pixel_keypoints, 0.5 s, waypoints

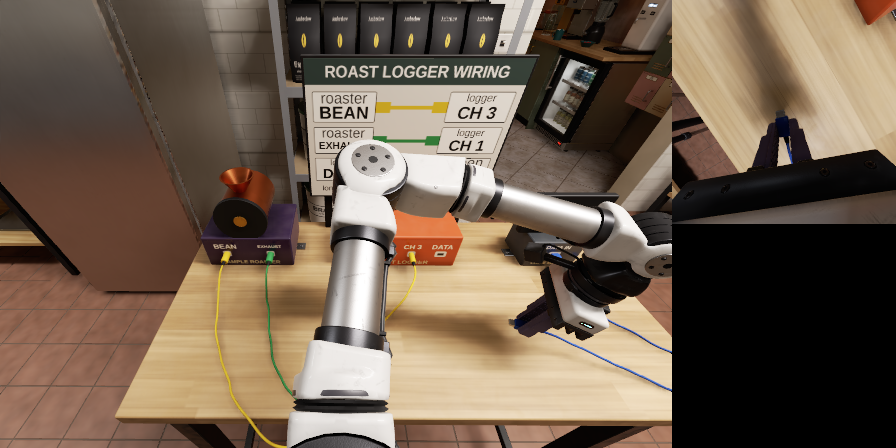R 340 178 514, -24 68 69, 34 -61 72, 16. Base. Camera 527, 0 -76 -65

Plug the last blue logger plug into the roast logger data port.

R681556581639604607645597572 B500500500
